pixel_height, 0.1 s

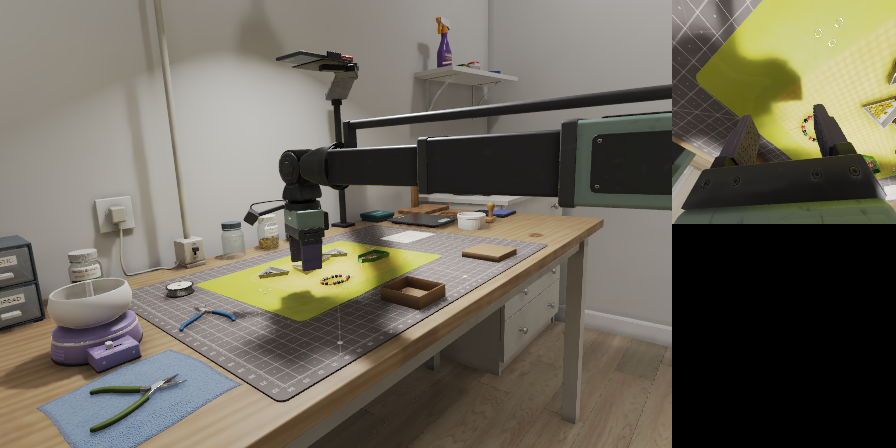R -73 216 805, -1 100 -1, -38 1 93, 67. Base. Camera 293, -1 18 98, 100 6 0

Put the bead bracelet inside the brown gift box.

R322252077501494498500 B500500500
